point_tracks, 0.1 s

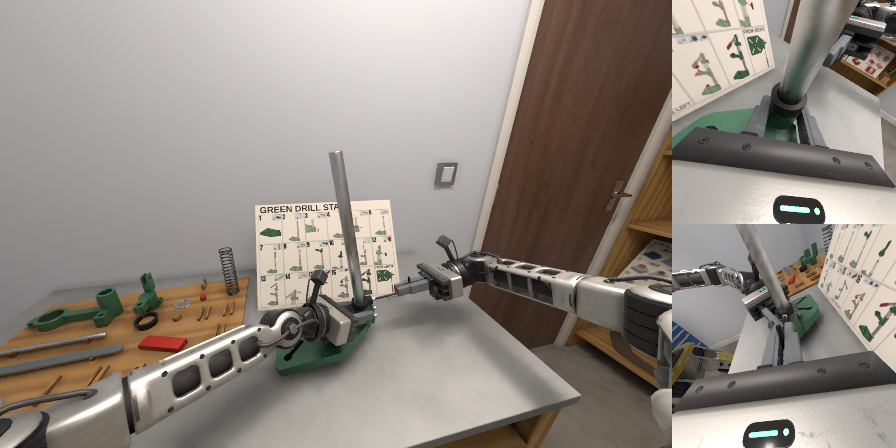R 152 153 527, -97 22 -12, -16 -17 97, 4. L 60 203 526, 74 11 66, 63 20 -75, 37. Base. Head -27 21. Camera 449, 0 -94 -35
0: (446.1, 275.4, 0.541)
1: (401.9, 290.5, 0.515)
2: (397.4, 285.9, 0.539)
10: (320.0, 318.3, 0.447)
11: (369.4, 315.9, 0.504)
12: (352.1, 304.0, 0.547)
base: (0.000, 0.000, 0.000)
head: (-0.469, 0.361)

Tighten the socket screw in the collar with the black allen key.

0: (445.9, 274.9, 0.542)
1: (401.1, 288.4, 0.518)
2: (398.0, 287.4, 0.538)
10: (319.9, 318.0, 0.445)
11: (363.7, 311.2, 0.516)
12: (357.5, 307.0, 0.531)
